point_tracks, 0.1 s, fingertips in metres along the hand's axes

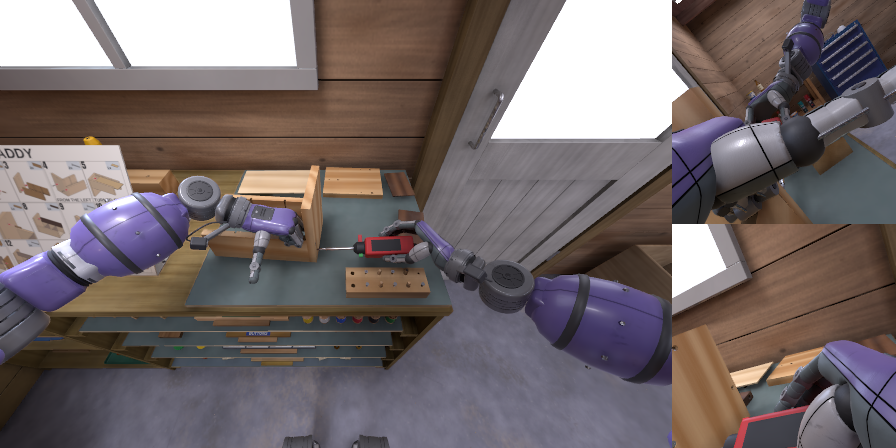R 113 45 506, -85 20 48, 7 -87 48, 35, tips 4 19 123, 21 67 124, 5 71 125, -12 75 122. L -85 58 516, 41 61 68, -91 23 34, 6, tips 123 -19 41, 20 -42 64, 6 -39 59, -8 -43 67. Base. Head 0 49. Camera 501, 0 -66 -75
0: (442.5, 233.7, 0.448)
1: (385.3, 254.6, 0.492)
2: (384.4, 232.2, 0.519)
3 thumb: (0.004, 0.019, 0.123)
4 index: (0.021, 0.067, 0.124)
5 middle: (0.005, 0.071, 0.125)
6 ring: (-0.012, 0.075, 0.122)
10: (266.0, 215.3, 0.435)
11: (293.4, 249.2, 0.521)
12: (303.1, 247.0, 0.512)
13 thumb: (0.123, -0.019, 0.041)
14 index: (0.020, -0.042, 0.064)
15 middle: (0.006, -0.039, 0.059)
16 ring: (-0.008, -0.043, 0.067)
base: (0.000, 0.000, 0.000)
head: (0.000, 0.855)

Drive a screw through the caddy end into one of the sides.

0: (442.4, 233.0, 0.448)
1: (385.2, 250.9, 0.496)
2: (384.5, 234.5, 0.516)
3 thumb: (0.010, 0.057, 0.112)
4 index: (0.020, 0.050, 0.119)
5 middle: (0.005, 0.059, 0.121)
6 ring: (-0.013, 0.069, 0.121)
10: (268.7, 220.9, 0.445)
11: (294.3, 254.2, 0.530)
12: (303.7, 252.3, 0.522)
13 thumb: (0.124, -0.019, 0.041)
15 middle: (0.006, -0.037, 0.058)
16 ring: (-0.009, -0.045, 0.070)
head: (-0.002, 0.852)
